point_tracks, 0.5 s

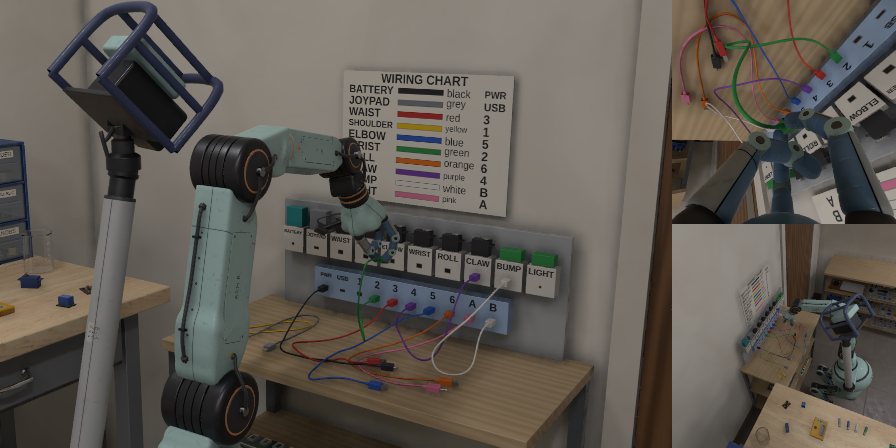R 93 72 1692, 35 80 49, 42 -60 68, 19, tips 0 28 101, 12 2 142, -11 2 142. Base. Camera 652, 1 -98 -22
0: (359.8, 211.2, 1.633)
1: (375.7, 263.1, 1.679)
2: (382.8, 251.5, 1.705)
3: (0.000, 0.028, 0.101)
4: (0.012, 0.002, 0.142)
5: (-0.011, 0.002, 0.142)
base: (0.000, 0.000, 0.000)

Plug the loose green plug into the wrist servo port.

0: (344.0, 220.7, 1.678)
1: (384.8, 258.6, 1.704)
2: (386.1, 251.6, 1.723)
4: (-0.006, 0.001, 0.133)
5: (0.006, -0.001, 0.132)
